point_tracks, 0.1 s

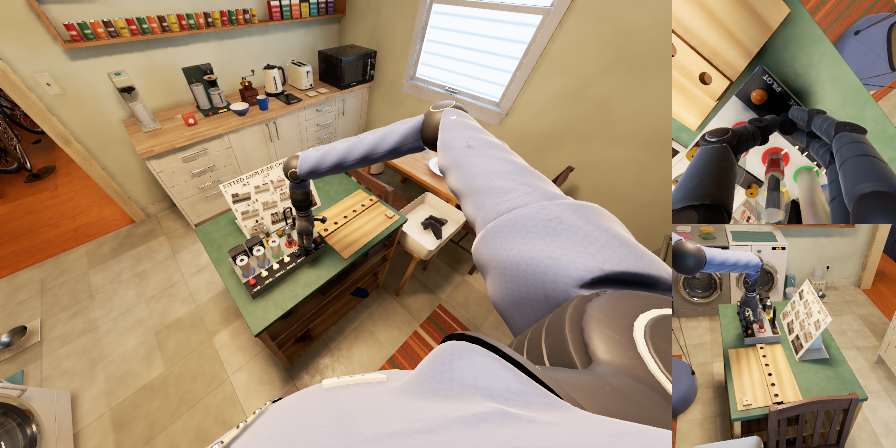R -116 76 964, 2 68 74, -15 73 -67, 10, tips 0 -16 176, 15 16 177, -15 18 177. Base. Head -17 49. Camera 1724, 1 -65 -76
0: (304.7, 221.8, 0.875)
1: (308.8, 238.0, 0.974)
2: (307.2, 243.6, 0.953)
3: (0.000, -0.016, 0.176)
4: (0.015, 0.016, 0.177)
5: (-0.015, 0.018, 0.177)
base: (0.000, 0.000, 0.000)
head: (-0.294, 0.847)

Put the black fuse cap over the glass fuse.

0: (304.3, 222.1, 0.875)
1: (308.2, 239.3, 0.970)
2: (307.1, 242.9, 0.957)
3: (0.000, -0.004, 0.171)
4: (0.015, 0.007, 0.174)
5: (-0.015, 0.007, 0.173)
